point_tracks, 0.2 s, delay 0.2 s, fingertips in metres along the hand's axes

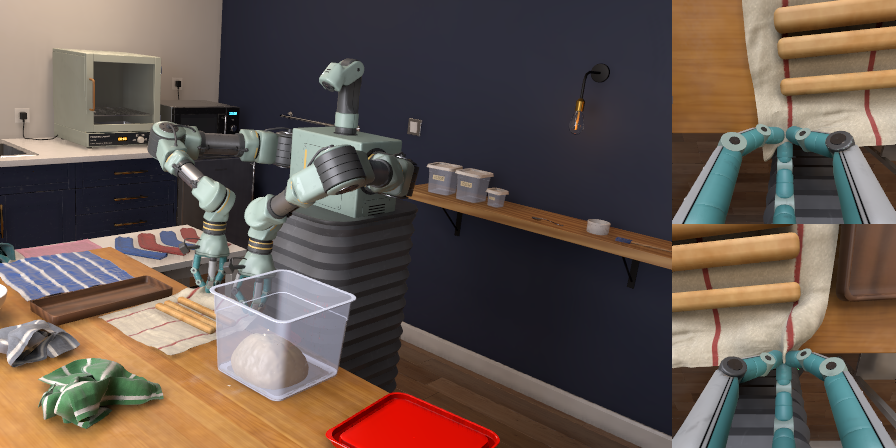R -338 167 1803, -14 97 21, -27 -24 93, 1, tips 0 -9 146, 7 5 145, -6 3 144. L -208 212 1677, -15 97 18, -96 -19 21, 3, tips 0 11 144, 8 -4 143, -8 -3 143. Base. Camera 1579, 9 -96 -25
0: (211.9, 242.4, 1.778)
1: (207.8, 287.3, 1.793)
2: (207.1, 284.8, 1.813)
3 thumb: (0.000, -0.009, 0.146)
4 index: (0.007, 0.005, 0.145)
5 middle: (-0.006, 0.003, 0.144)
10: (257.1, 262.2, 1.656)
11: (246.3, 308.0, 1.679)
12: (254.8, 310.0, 1.674)
13 thumb: (0.000, 0.011, 0.144)
14 index: (0.008, -0.004, 0.143)
15 middle: (-0.008, -0.003, 0.143)
base: (0.000, 0.000, 0.000)

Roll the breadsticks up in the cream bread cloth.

0: (207.9, 235.5, 1.763)
1: (204.0, 280.8, 1.779)
2: (203.2, 278.4, 1.797)
3 thumb: (0.000, -0.007, 0.144)
4 index: (0.005, 0.003, 0.143)
5 middle: (-0.005, 0.003, 0.143)
10: (252.5, 255.0, 1.639)
11: (243.9, 301.4, 1.666)
12: (251.6, 302.9, 1.662)
13 thumb: (0.000, 0.007, 0.141)
14 index: (0.001, -0.001, 0.139)
15 middle: (0.000, 0.000, 0.139)
